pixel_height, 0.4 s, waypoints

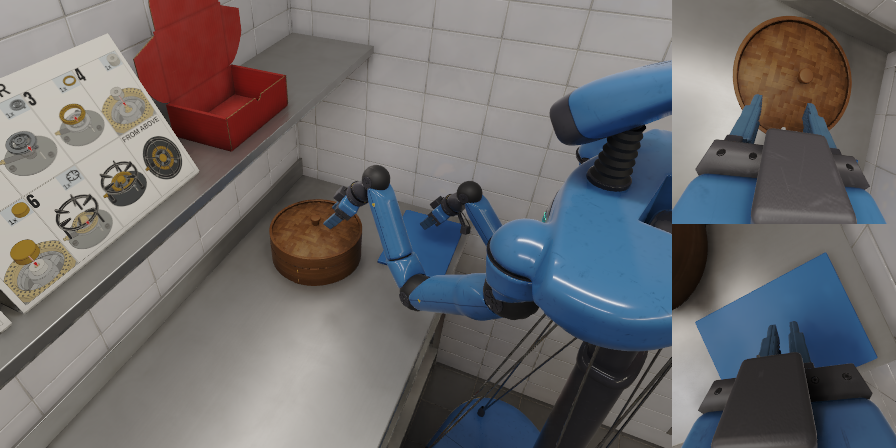R 299 1072 1290, -43 82 37, 66 0 75, 17. L -13 928 1152, -51 80 31, 36 -13 92, 60. Base. Camera 1155, 0 64 77, 100 1 0

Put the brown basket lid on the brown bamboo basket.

R426222083 L337216238502500501500 B500500500
